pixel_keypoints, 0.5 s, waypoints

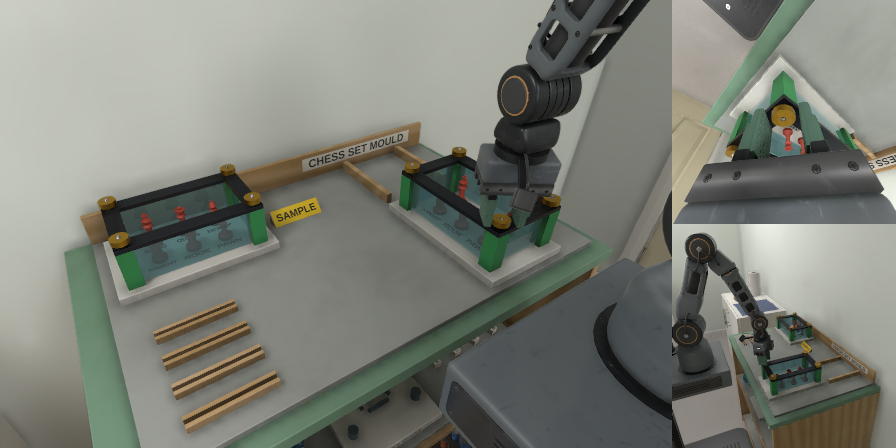R 250 -15 643, 1 78 63, -100 -4 7, 36. Base. Camera 495, -1 -81 -58

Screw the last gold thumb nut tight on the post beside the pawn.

R684373509682481507646485495 B500500500
